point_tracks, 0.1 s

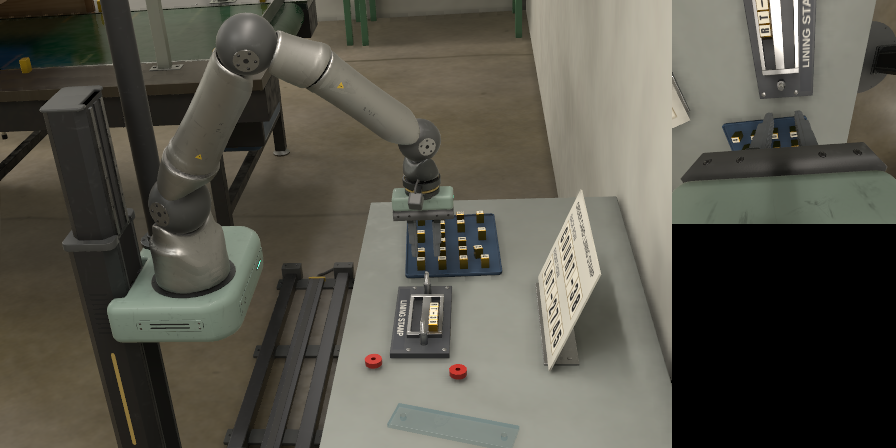R 170 48 1806, 10 88 46, -99 3 14, 30. Base. Camera 977, -9 -88 -46
0: (421.4, 191.1, 1.751)
1: (438.1, 247.7, 1.802)
2: (411.7, 248.5, 1.809)
base: (0.000, 0.000, 0.000)

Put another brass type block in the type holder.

0: (418.2, 180.7, 1.797)
1: (434.7, 236.0, 1.849)
2: (408.9, 237.0, 1.855)
